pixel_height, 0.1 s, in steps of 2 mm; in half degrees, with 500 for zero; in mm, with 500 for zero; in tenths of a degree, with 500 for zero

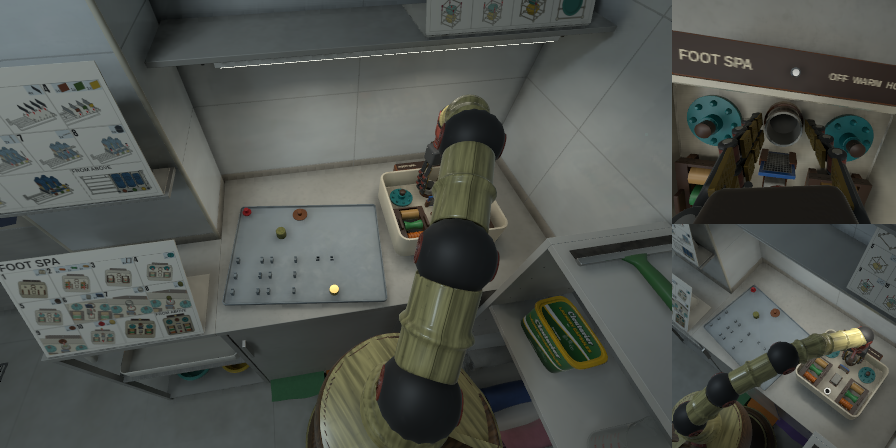R 343 844 797, 0 100 -1, 94 0 33, 59. Base. Camera 1738, 0 81 59, 100 0 0

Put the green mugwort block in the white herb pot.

R430177464 B500500500
